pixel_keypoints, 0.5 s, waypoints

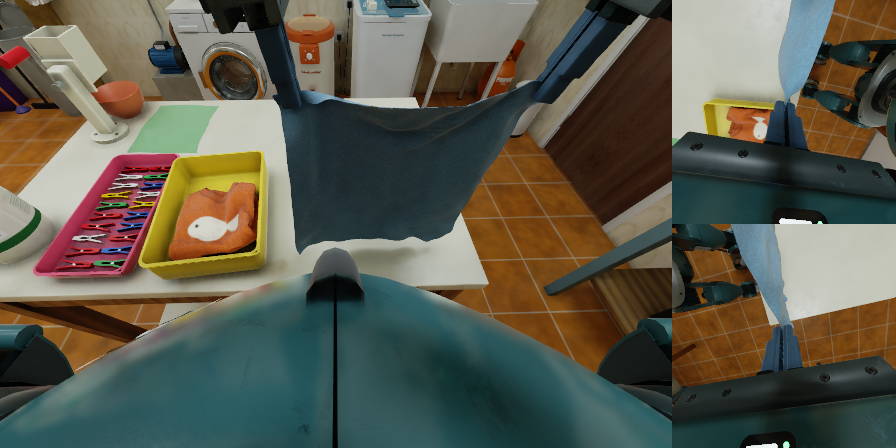R 228 -147 270, -15 57 81, -2 -82 58, 2. L -49 -140 267, 15 57 81, 1 81 -58, 2. Base. Head 0 55. Camera 1355, 0 -57 -82

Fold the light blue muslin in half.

R825089579702278563695268551 L411090575455285560456275548 B500500500 E500500
